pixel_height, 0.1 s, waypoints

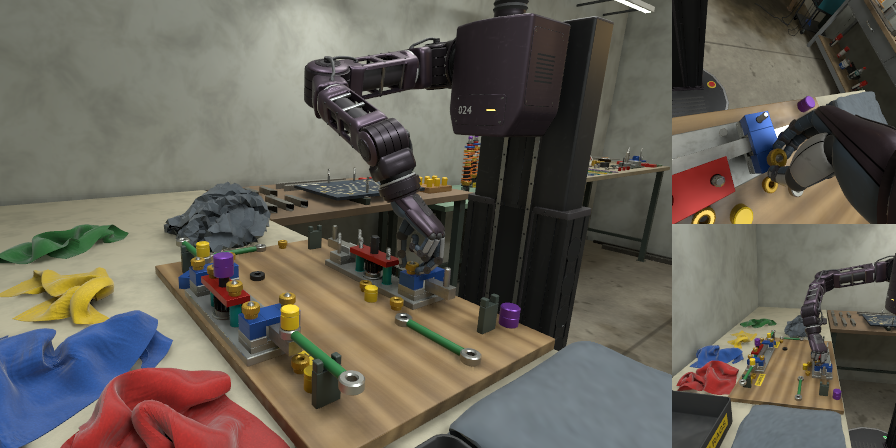R 132 231 647, -20 98 6, 92 21 -33, 15, tips 11 25 104, 20 53 105, 5 52 104, -8 33 51, -17 33 46. Base. Camera 319, 1 25 97, 100 -3 0

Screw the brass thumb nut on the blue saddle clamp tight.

R412263088500544499487t503513496i499492497m500495498r500500498l500500498 B500500500
